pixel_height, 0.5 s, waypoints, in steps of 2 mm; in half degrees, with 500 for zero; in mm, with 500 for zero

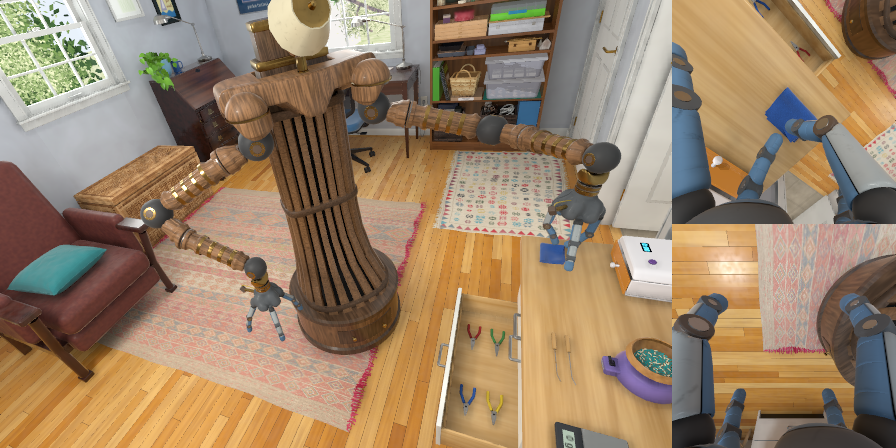R -431 1115 946, 0 100 0, 92 0 39, 195, tips 0 -110 179, 109 0 179, 0 109 179, -109 0 179. L 589 787 850, -14 99 0, -91 -13 40, 13, tips 0 16 179, 146 0 158, 0 -16 179, -146 0 158. Camera 1632, -9 58 81, 99 16 0

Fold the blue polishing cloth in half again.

R274317259500500500500t500500500i500500500m500500500r500500500 L555236432500501484501t500500500i500500500m500500500r500500500
